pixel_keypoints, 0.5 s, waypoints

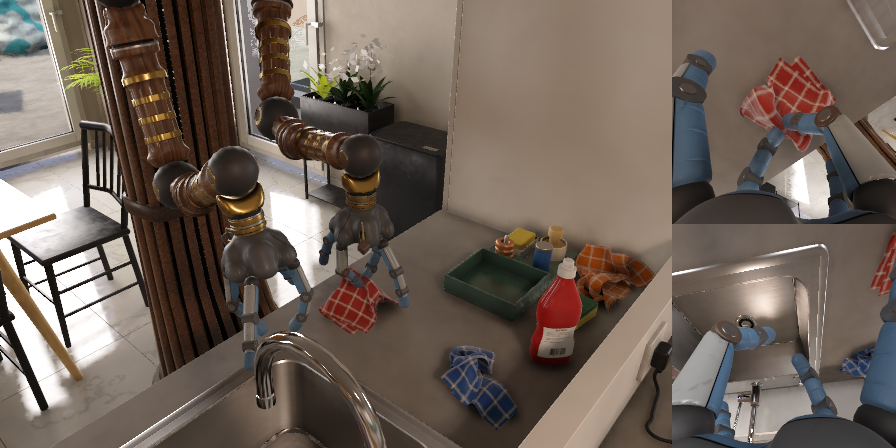R -104 176 1012, 22 93 31, 96 -16 -22, 39, tips 0 -30 179, 146 0 157, 0 29 179, -146 0 158. L 55 117 1225, 3 88 48, -70 36 -61, 0, tips 0 11 175, 116 0 177, 0 -8 173, -115 0 177. Base. Camera 1686, -3 -88 -48

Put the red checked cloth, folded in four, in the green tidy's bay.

R423556500426649500455644501t500500500i499500500m500499500r499500500 L525482485523561485529555485t500488492i500500500m500516489r500500500 B500500500
